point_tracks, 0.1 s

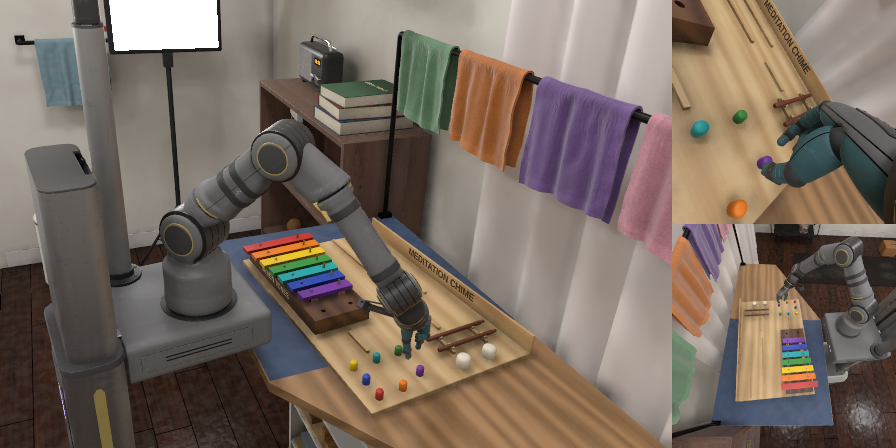R 154 249 1242, -5 90 44, 61 -32 73, 15, tips 13 21 104, 13 59 105, 5 37 61. Base. Camera 838, 4 -90 -44
0: (419.0, 297.2, 1.189)
1: (408.0, 352.3, 1.229)
2: (417.0, 344.2, 1.254)
3: (0.013, 0.021, 0.104)
4: (0.013, 0.059, 0.105)
5: (0.005, 0.037, 0.061)
base: (0.000, 0.000, 0.000)

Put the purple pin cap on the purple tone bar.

0: (426.6, 302.6, 1.196)
1: (415.3, 356.5, 1.238)
2: (424.4, 349.7, 1.259)
3: (0.013, 0.024, 0.104)
4: (0.013, 0.056, 0.105)
5: (0.005, 0.036, 0.062)
